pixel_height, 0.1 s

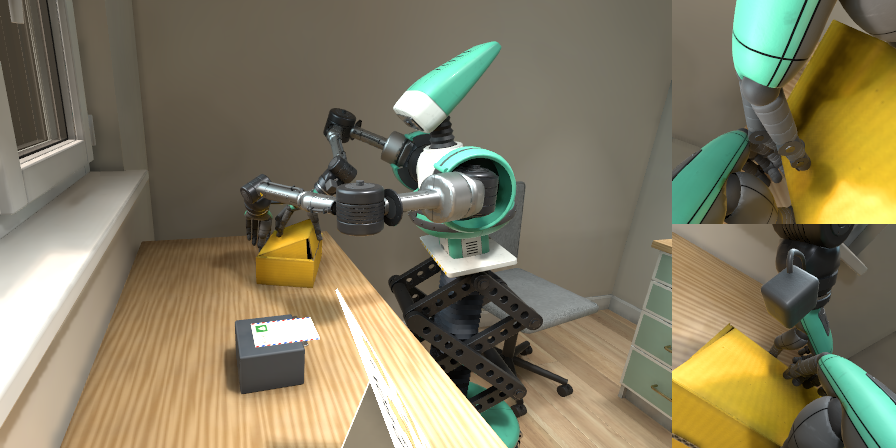R -88 391 1100, -5 100 0, -100 -5 8, 96, tips 15 -12 123, 21 102 125, 4 102 125, -12 106 122, -28 98 106. L -192 434 1106, -8 100 1, 4 1 -100, 31, tips 15 -24 125, 21 -70 126, 4 -70 125, -12 -71 121, -27 -72 109. Base. Camera 495, 1 31 95, 100 -5 0

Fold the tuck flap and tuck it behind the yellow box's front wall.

R297236097500501501488t500507502i499500500m500498500r500500500l500500501 L262246060500500500500t505500499i500500500r500501500l500499500 B500500500
